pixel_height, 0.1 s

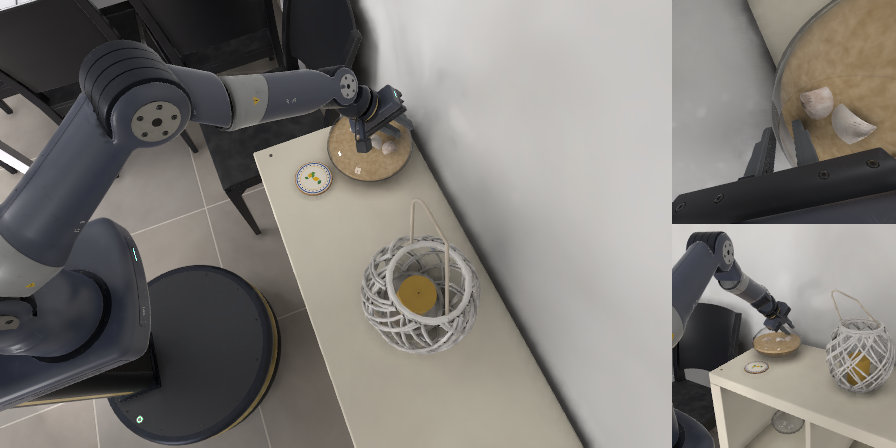R 114 691 501, 65 75 13, -74 66 -14, 24. Camera 765, -5 93 37, 100 5 0

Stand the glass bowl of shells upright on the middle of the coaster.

R401127074500500500476
